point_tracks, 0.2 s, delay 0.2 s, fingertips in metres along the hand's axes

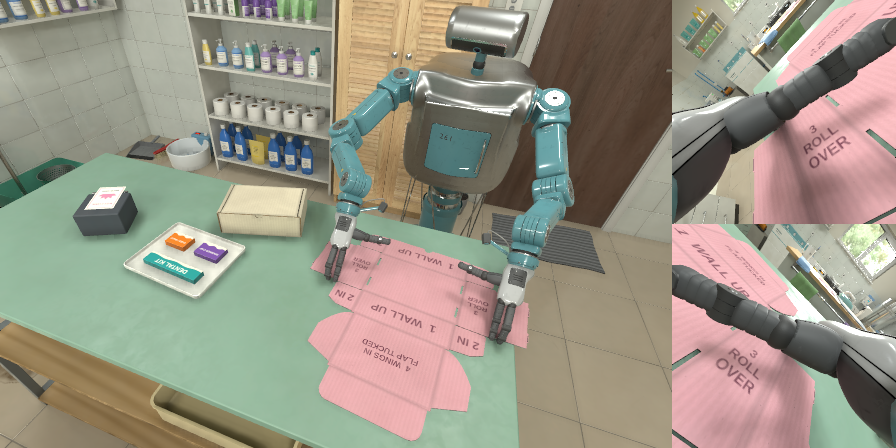R 14 109 944, -8 85 53, -35 47 -81, 91, tips 120 -2 42, 20 104 125, 1 103 126. L 377 224 825, -9 85 52, 39 -45 81, 90, tips 122 -2 32, 21 -106 124, 4 -107 125. Base. Camera 1465, 3 -78 -63
0: (344.1, 226.1, 0.881)
1: (346.8, 252.5, 0.989)
2: (332.8, 275.7, 0.899)
3 thumb: (0.120, -0.002, 0.042)
4 index: (0.020, 0.104, 0.125)
5 middle: (0.001, 0.103, 0.126)
10: (512.6, 278.8, 0.763)
11: (495.0, 303.2, 0.869)
12: (494.3, 334.3, 0.780)
13 thumb: (0.122, -0.002, 0.032)
14 index: (0.021, -0.106, 0.124)
15 middle: (0.004, -0.107, 0.125)
base: (0.000, 0.000, 0.000)

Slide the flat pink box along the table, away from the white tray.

0: (351.5, 215.7, 0.911)
1: (354.2, 238.2, 1.027)
2: (342.9, 263.2, 0.941)
3 thumb: (0.122, 0.000, 0.031)
4 index: (0.023, 0.113, 0.121)
5 middle: (0.011, 0.110, 0.125)
10: (518.7, 261.8, 0.795)
11: (503.0, 282.8, 0.907)
12: (498.7, 312.4, 0.829)
13 thumb: (0.122, -0.001, 0.032)
14 index: (0.022, -0.106, 0.124)
15 middle: (0.005, -0.103, 0.127)
